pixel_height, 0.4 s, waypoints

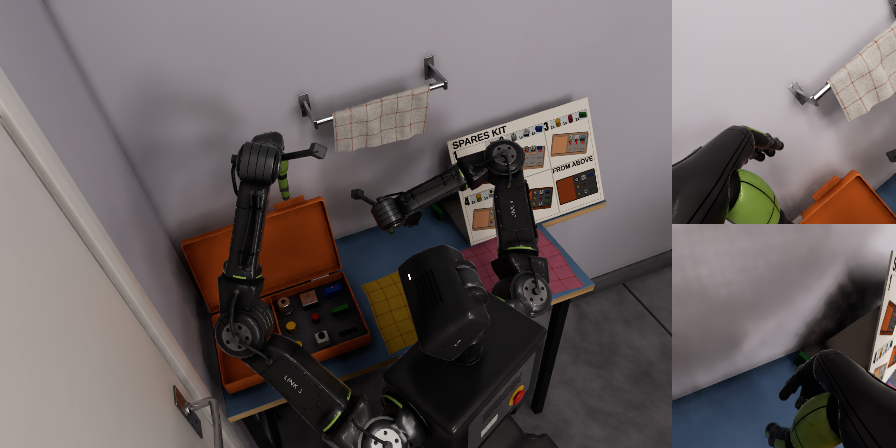R 9 1064 1058, -18 96 22, 62 -7 78, 16, tips 15 25 124, 15 68 125, 6 44 74, -10 40 66, -21 39 59. L -217 682 874, -4 94 34, 13 34 -93, 96, tips 15 12 123, 21 -106 124, 4 -106 125, -13 -107 122, -28 -104 102. Base. Camera 1152, -10 69 71, 99 15 0

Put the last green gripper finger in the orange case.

R421207060506543503500t500500500i500500500m499500500r500500500l500500500 L281169470 B500500500
